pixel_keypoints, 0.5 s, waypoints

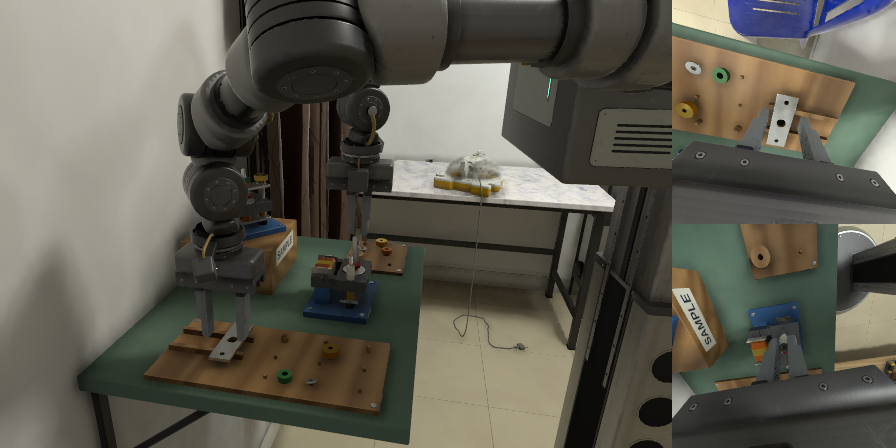R 40 5 858, -2 94 35, 99 7 -13, 11. L -158 149 685, -2 94 35, -98 -8 18, 42. Base. Camera 435, 2 -94 -35

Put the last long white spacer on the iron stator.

R524410503515507502529509503 L383539500 B500500500
